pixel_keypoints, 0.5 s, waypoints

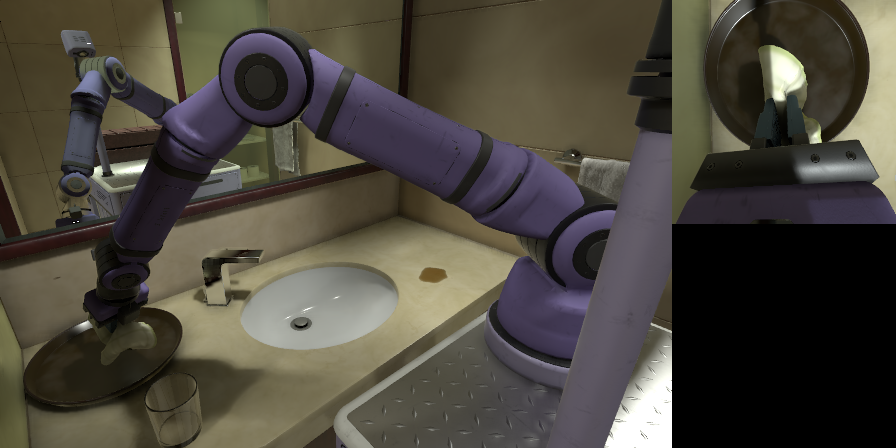R -446 193 747, -43 67 60, 55 -33 77, 11. Camera 1367, -1 -92 -38

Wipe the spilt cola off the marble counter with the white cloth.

R346559529333614536345606527
